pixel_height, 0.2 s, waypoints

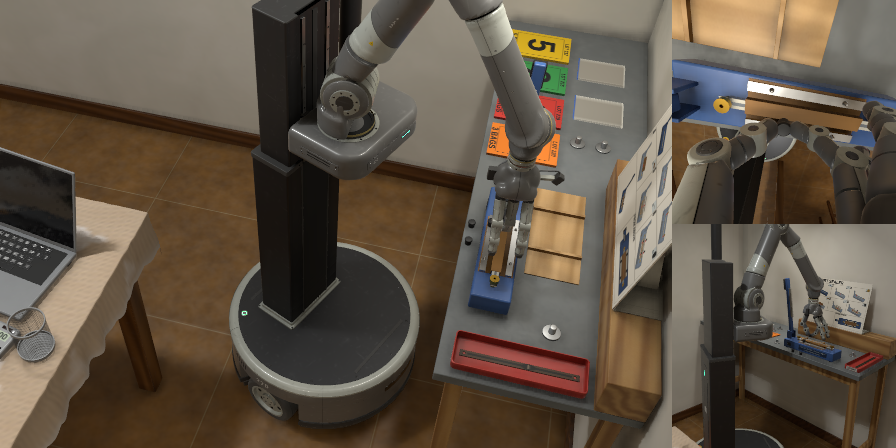R 427 1373 1283, -1 100 0, -13 0 -99, 12, tips 0 -19 175, 30 97 175, 0 16 177, -30 99 174. Base. Camera 1495, 2 74 67, 100 -2 0

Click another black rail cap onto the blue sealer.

R516216113500491500488t500510496i500497502m500485494r500498501
